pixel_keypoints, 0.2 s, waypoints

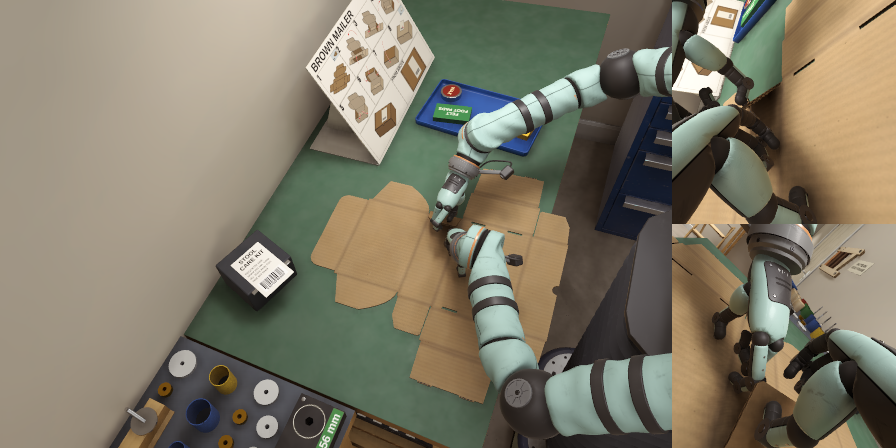R 226 4 1145, -9 77 63, -64 44 -63, 16, tips 14 19 91, 14 59 91, 6 36 62. L 249 76 1141, 0 61 79, 17 78 -60, 28, tips 13 -12 91, 13 -67 91, 5 -37 62. Base. Camera 996, -13 -58 -81

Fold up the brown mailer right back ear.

R621416501613480502603493499t500499502i499500501m500500500 L626503510620572505612541509i499489504m500500500
